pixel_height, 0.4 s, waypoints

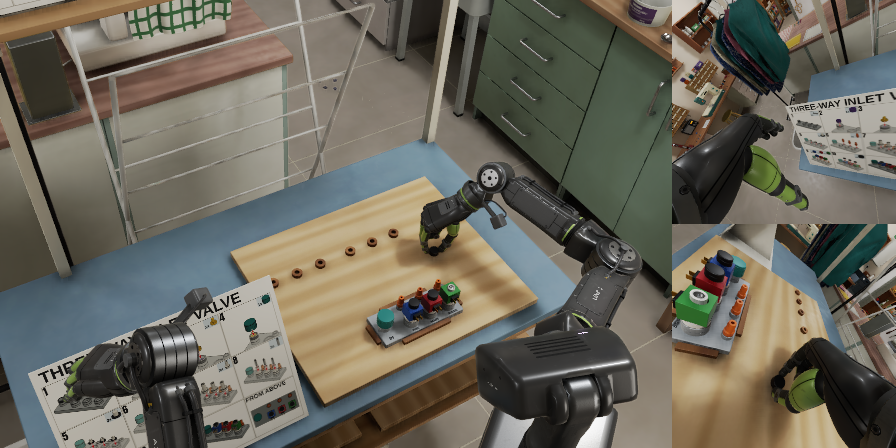R 264 1243 1092, -3 100 -1, -99 -3 -15, 9, tips 15 29 125, 16 62 126, 6 44 67, -10 41 60, -21 40 54. L -259 916 521, 0 100 0, 91 0 -42, 96, tips 15 12 123, 21 -106 124, 4 -106 125, -13 -107 122, -28 -104 102. Base. Camera 1287, 3 73 68, 100 -3 0

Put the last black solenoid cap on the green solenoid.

R438239097500500500491t500507498i501494499m500500500r500500500l500500500 L124395371 B500500500
